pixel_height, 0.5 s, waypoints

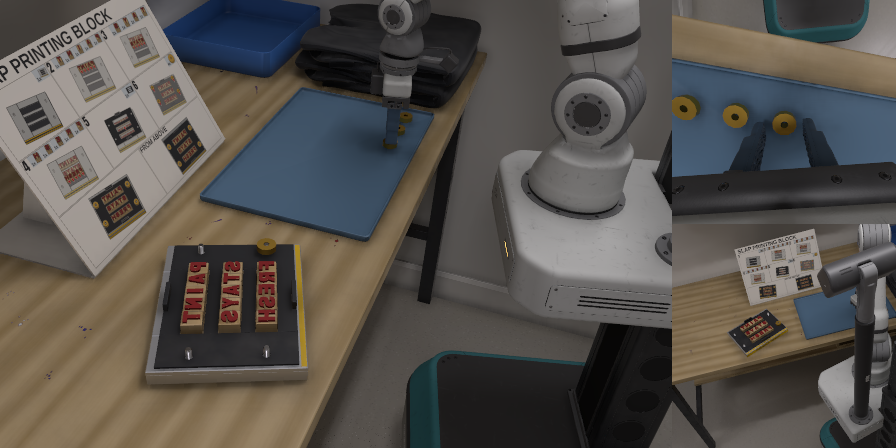R 132 617 1144, 0 100 0, -8 0 -100, 39. Camera 655, 3 59 81, 100 -5 0

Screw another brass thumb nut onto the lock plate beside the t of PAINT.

R390139020500500500493
